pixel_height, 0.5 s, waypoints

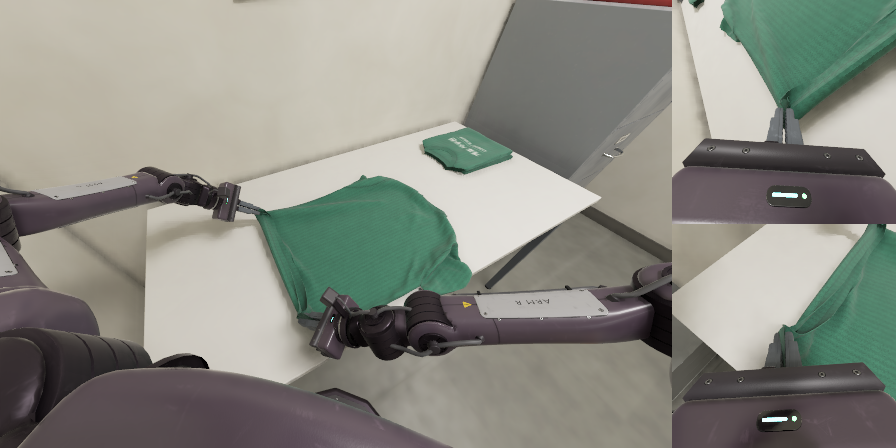R -69 541 188, -72 62 31, 40 0 92, 4. L -265 541 542, 65 69 33, -14 53 -84, 3. Base. Head 18 48. Camera 614, 0 75 67, 100 0 0

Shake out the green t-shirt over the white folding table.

R295329043499498497502 L249219042502504504503 B500500500
